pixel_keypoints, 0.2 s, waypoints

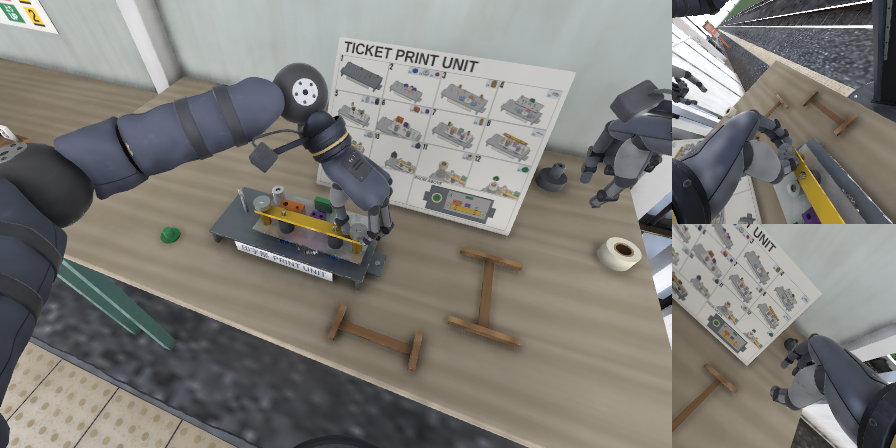R 361 -53 457, 1 64 77, 18 -76 63, 19, tips 15 23 125, 15 71 126, 6 43 74, -10 41 66, -21 39 60. L 35 10 524, 1 64 77, -84 -41 36, 20, tips 21 -30 124, 24 -64 125, 6 -65 125, -10 -43 56, -22 -42 51. Base. Head 0 50. Camera 1374, -1 -64 -77

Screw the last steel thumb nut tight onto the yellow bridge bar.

R817327502758455504750430498t501500500i500500500m500500500r500501500l500500500 L523421503514500500525512505t490480492i498512496m500512495r500500500l500500500 B500500500
